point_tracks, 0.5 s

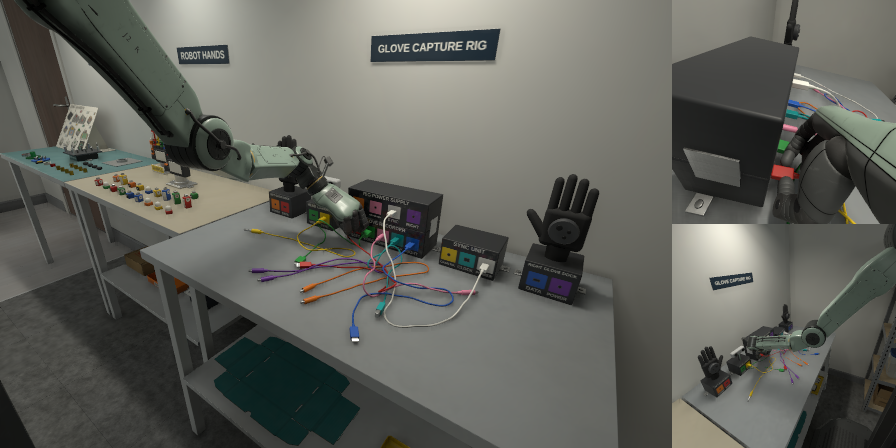R 54 18 1033, 27 73 63, 71 29 -64, 7, tips 16 36 129, 24 69 134, 8 54 76, -13 52 68. Base. Camera 467, 1 -92 -40
0: (342.7, 198.2, 0.957)
1: (349.8, 227.8, 1.041)
2: (356.4, 230.4, 1.024)
3: (0.016, 0.036, 0.129)
4: (0.024, 0.069, 0.134)
5: (0.008, 0.054, 0.076)
6: (-0.013, 0.052, 0.068)
base: (0.000, 0.000, 0.000)

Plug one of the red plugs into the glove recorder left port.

0: (342.4, 198.8, 0.957)
1: (348.3, 227.9, 1.045)
2: (357.3, 231.6, 1.021)
3: (0.022, 0.033, 0.129)
4: (0.022, 0.083, 0.129)
5: (0.007, 0.053, 0.087)
6: (-0.013, 0.049, 0.077)
